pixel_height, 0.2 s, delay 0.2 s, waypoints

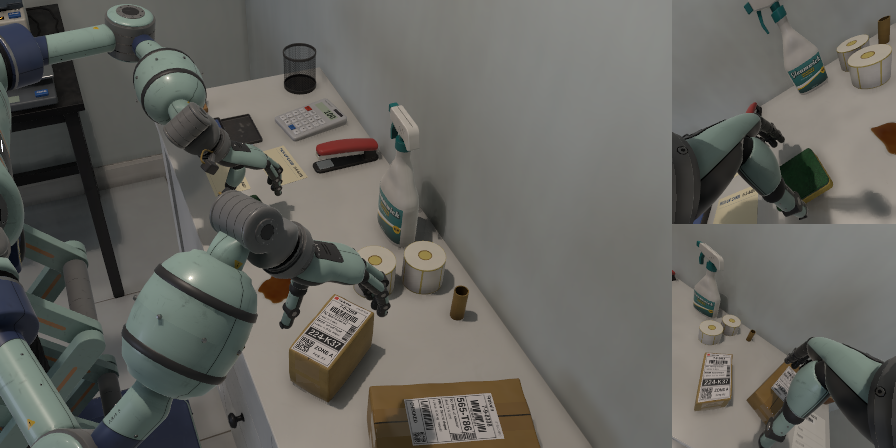R 6 723 627, 0 100 -1, 93 1 37, 96, tips 15 -12 123, 21 106 124, 4 106 125, -13 107 122. L -144 936 1091, 0 100 0, -86 0 -52, 90, tips 15 6 124, 21 -99 125, 4 -100 125, -12 -100 122. Camera 1012, 1 68 74, 100 -2 0

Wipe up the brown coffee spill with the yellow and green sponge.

R330307289500500500500 L252211038500500500499t500501500i500500500m500501500r500501500
